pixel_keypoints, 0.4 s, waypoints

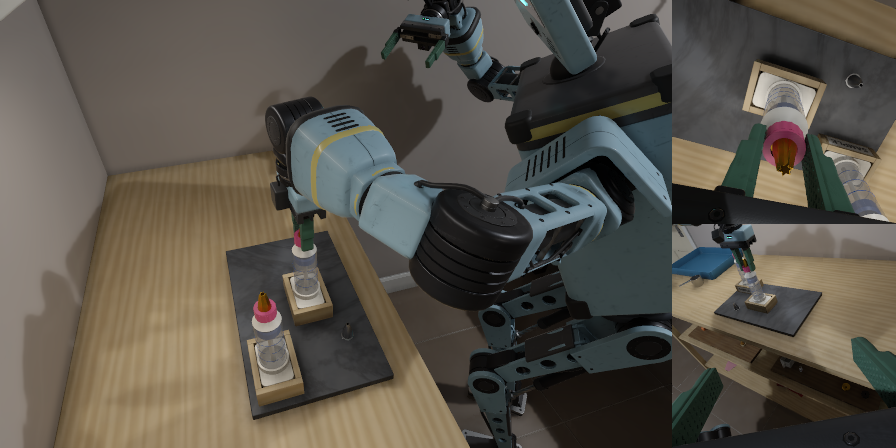R 171 -404 1030, -52 80 -29, -81 -35 47, 110. L -57 22 737, 0 78 62, 37 58 -73, 31. Camera 662, -1 -78 -63

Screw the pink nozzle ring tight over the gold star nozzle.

R592201500 L463432503461530508471509498
